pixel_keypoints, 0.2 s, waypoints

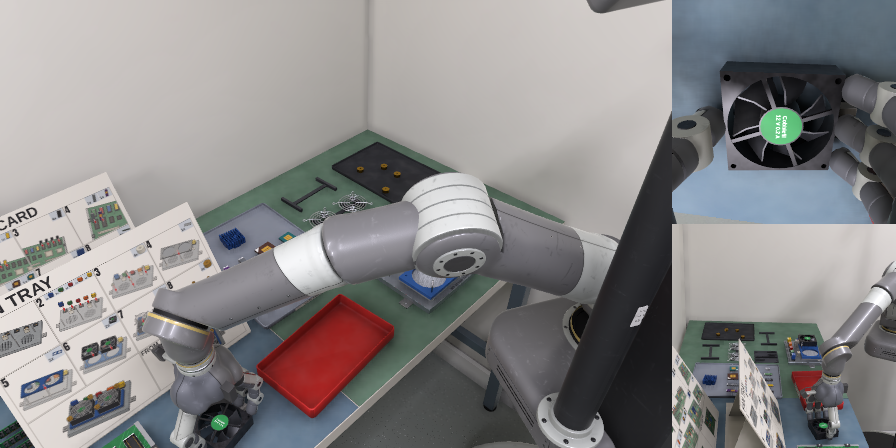R -202 340 944, 5 75 66, 55 -58 60, 77, tips 0 -53 176, 30 47 178, 0 47 178, -30 48 178. Base. Camera 885, -3 -78 -63

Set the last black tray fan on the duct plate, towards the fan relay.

R368729496367815502398761491t500521497i500489498m500490498r500489499 B500500500
